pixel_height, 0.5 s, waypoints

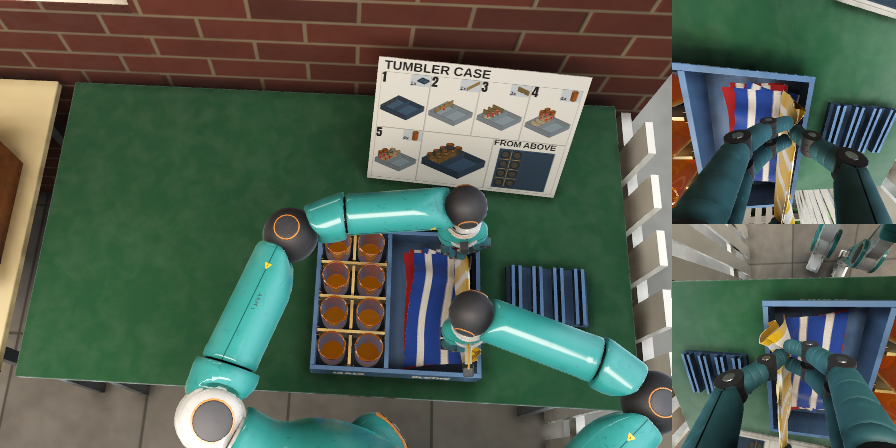R 234 1325 235, 12 99 -2, -99 12 1, 0, tips 0 -4 144, 12 7 146, -12 7 146. L 235 1326 419, 12 99 -1, 99 -12 -1, 0, tips 0 15 144, 12 2 145, -12 2 146. Base. Camera 1461, -1 94 34, 100 1 0

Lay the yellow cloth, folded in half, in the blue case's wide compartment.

R468343119500500498500t500512494i500491497m500488495 L463251118500500497500t500489496i500508495m500510495 B500500500
